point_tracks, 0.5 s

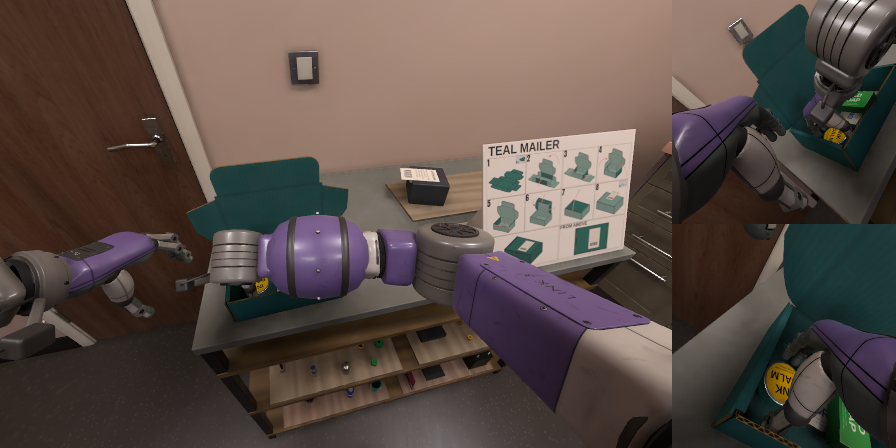R -174 133 544, 1 76 65, -25 -62 74, 78, tips 15 0 124, 21 93 125, 4 93 125, -13 93 122. L -274 94 400, 7 58 81, -27 80 -54, 79, tips 15 0 124, 21 -94 125, 4 -94 125, -12 -95 122. Base. Head -14 40. Camera 1313, 0 -77 -64
0: (242.0, 245.0, 0.466)
1: (256.0, 302.9, 0.507)
2: (255.5, 266.8, 0.580)
3: (0.015, 0.000, 0.124)
4: (0.021, 0.093, 0.125)
5: (0.004, 0.093, 0.125)
6: (-0.013, 0.093, 0.122)
10: (103.2, 243.0, 0.302)
11: (144.1, 311.5, 0.373)
12: (183.6, 254.6, 0.426)
13: (0.015, 0.000, 0.124)
14: (0.021, -0.094, 0.125)
15: (0.004, -0.094, 0.125)
16: (-0.012, -0.095, 0.122)
base: (0.000, 0.000, 0.000)
head: (-0.250, 0.698)

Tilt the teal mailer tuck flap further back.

0: (234.5, 218.3, 0.421)
1: (250.7, 284.2, 0.462)
2: (250.1, 247.7, 0.534)
3: (0.015, 0.002, 0.124)
5: (0.004, 0.092, 0.125)
6: (-0.013, 0.092, 0.121)
14: (0.021, -0.093, 0.125)
